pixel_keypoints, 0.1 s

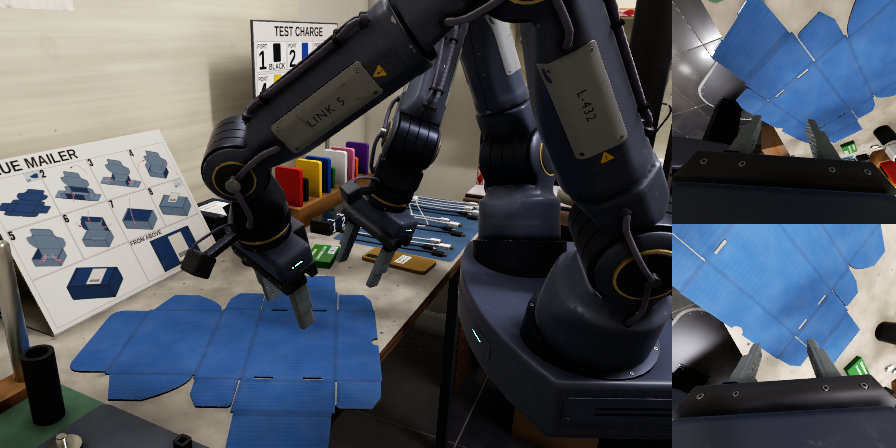R 36 69 899, -32 84 43, -67 -53 52, 61. L -61 101 703, 17 75 64, -65 -40 64, 60. Base. Camera 469, 1 -95 -33

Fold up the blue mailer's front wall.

R569494460551607470515567446 L419542505423611508465644535 B500500500
